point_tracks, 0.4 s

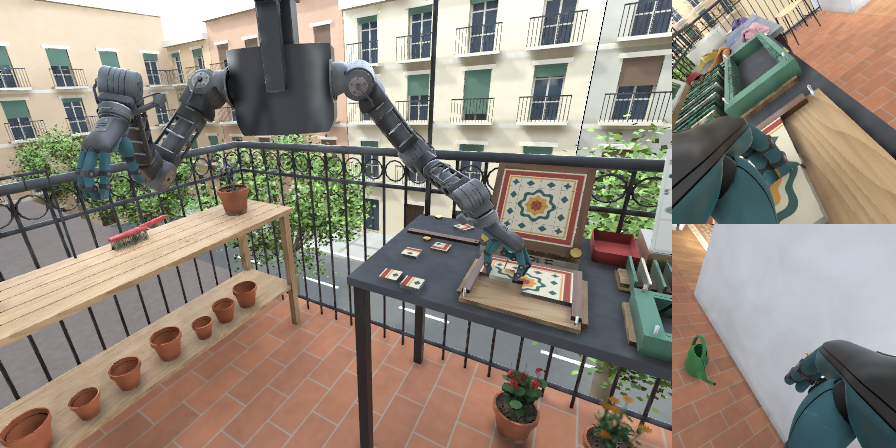R -451 -82 712, 6 93 36, -8 37 -93, 96, tips 15 -12 123, 21 106 124, 4 106 125, -13 107 122. L 448 128 909, 6 93 37, -83 -16 53, 50, tips 14 -13 124, 24 -78 125, 6 -78 125, -10 -43 56. Base. Camera 533, -6 -93 -36
0: (102.8, 124.8, 0.669)
1: (137.4, 177.3, 0.766)
2: (100.3, 191.8, 0.659)
3: (0.015, -0.012, 0.123)
4: (0.021, 0.106, 0.124)
5: (0.004, 0.106, 0.125)
6: (-0.013, 0.107, 0.122)
10: (508.1, 229.7, 0.864)
11: (488.3, 267.9, 0.927)
12: (516.9, 274.0, 0.890)
13: (0.014, -0.013, 0.124)
14: (0.024, -0.078, 0.125)
15: (0.006, -0.078, 0.125)
16: (-0.010, -0.043, 0.056)
base: (0.000, 0.000, 0.000)

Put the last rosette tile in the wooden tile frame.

0: (102.7, 124.8, 0.669)
1: (137.4, 177.3, 0.766)
2: (100.2, 191.8, 0.659)
10: (507.5, 232.8, 0.866)
11: (491.1, 271.3, 0.926)
12: (513.4, 276.1, 0.896)
13: (0.015, -0.029, 0.122)
14: (0.023, -0.069, 0.124)
15: (0.006, -0.070, 0.123)
